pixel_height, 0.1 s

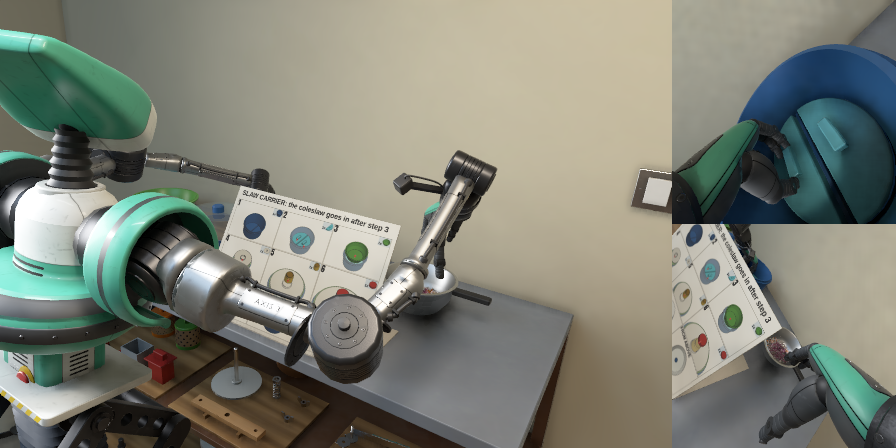R 201 391 882, 0 100 0, -4 0 100, 96, tips 15 -12 123, 21 106 124, 4 106 125, -12 107 122, -28 104 102. L -159 574 1393, -18 98 9, -45 0 -89, 38, tips 15 -19 124, 24 -76 126, 6 -68 125, -10 -43 56, -22 -42 51. Base. Camera 617, 2 35 94, 100 -5 0

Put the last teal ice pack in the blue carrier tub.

R432257226t500500500i500500500m500500500r500500500l500500500 L272237043499500501486t500499500i499501500m500499500r500501500l500500500 B500500500
